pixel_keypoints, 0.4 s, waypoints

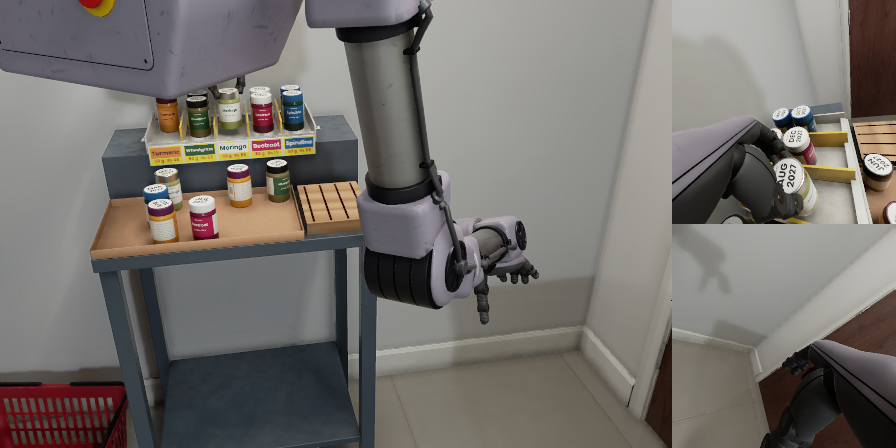R 294 133 1104, 29 83 48, 55 -55 63, 96, tips 15 -12 123, 26 105 124, 5 106 125, -16 106 122, -40 102 103. L -253 -311 1408, 17 94 29, -74 32 -60, 43, tips 15 -17 125, 23 -75 126, 5 -75 125, -12 -43 56, -28 -40 51. Base. Camera 1365, -2 -89 -45

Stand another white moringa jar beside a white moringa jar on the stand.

R648527500 L382230509384311512402305505t500494499i500503500m500503499r500501500l500501501 B500500500
